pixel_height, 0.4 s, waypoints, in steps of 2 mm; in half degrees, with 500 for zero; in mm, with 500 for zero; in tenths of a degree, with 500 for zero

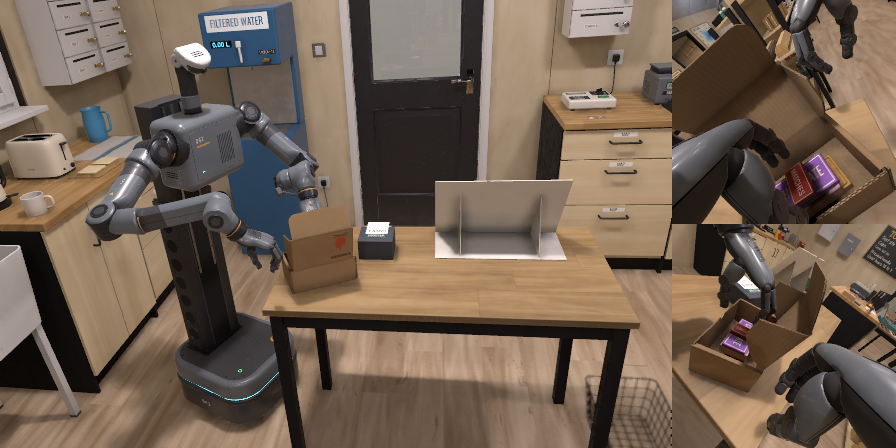R -275 780 1348, -1 99 10, 100 0 10, 24, tips 17 27 124, 25 67 125, 6 67 125, -14 67 121. L -145 802 1511, 0 100 -1, -30 1 95, 61, tips 17 -8 124, 27 -86 125, 6 -85 124, -16 -86 121. Base. Camera 1725, -4 44 90, 100 8 0

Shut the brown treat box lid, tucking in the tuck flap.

R265262473499501500499t500500500i500500500m500501500r500500500 L303217501480500494499t499501500i500500500m500500500r500500500 B500500500
